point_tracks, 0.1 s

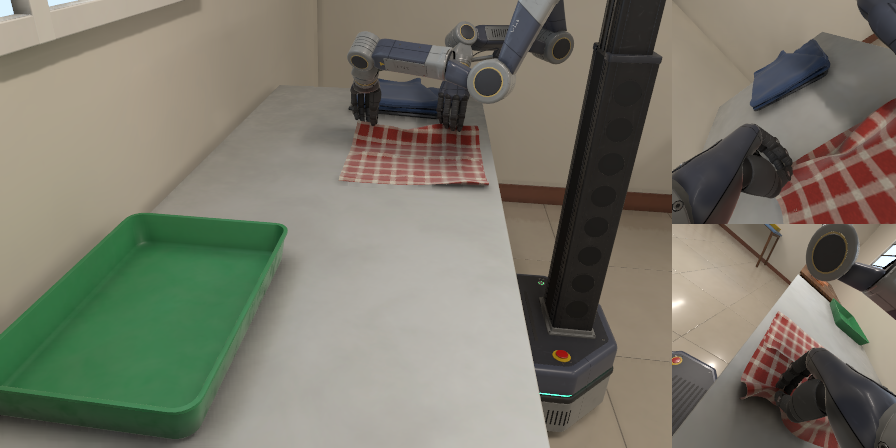R 321 -260 1514, -1 91 41, -22 40 -89, 0, tips 16 42 122, 20 57 125, 4 57 125, -13 51 122, -27 53 109. L 99 -273 1531, 6 88 47, -5 48 -88, 0, tips 16 -45 121, 20 -57 125, 4 -57 124, -13 -53 122, -28 -55 109. Base. Camera 531, 0 -88 -47
0: (461.4, 77.7, 1.465)
1: (457.0, 123.2, 1.523)
2: (456.8, 125.0, 1.505)
3: (0.016, 0.042, 0.122)
4: (0.020, 0.057, 0.125)
5: (0.004, 0.057, 0.125)
6: (-0.013, 0.051, 0.122)
7: (-0.027, 0.053, 0.109)
10: (370.9, 75.2, 1.474)
11: (372.2, 121.5, 1.523)
12: (372.1, 119.1, 1.540)
13: (0.016, -0.045, 0.121)
14: (0.020, -0.057, 0.125)
15: (0.004, -0.057, 0.124)
16: (-0.013, -0.053, 0.122)
17: (-0.028, -0.055, 0.109)
base: (0.000, 0.000, 0.000)

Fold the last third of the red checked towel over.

0: (461.5, 76.8, 1.463)
1: (457.1, 122.4, 1.520)
2: (456.8, 124.2, 1.502)
3: (0.017, 0.059, 0.115)
4: (0.020, 0.043, 0.120)
5: (0.005, 0.051, 0.123)
6: (-0.013, 0.051, 0.121)
7: (-0.027, 0.052, 0.109)
10: (370.8, 74.6, 1.473)
11: (372.0, 121.1, 1.521)
12: (372.0, 118.7, 1.538)
13: (0.017, -0.058, 0.115)
14: (0.021, -0.047, 0.121)
15: (0.005, -0.052, 0.122)
16: (-0.013, -0.052, 0.122)
17: (-0.027, -0.054, 0.109)
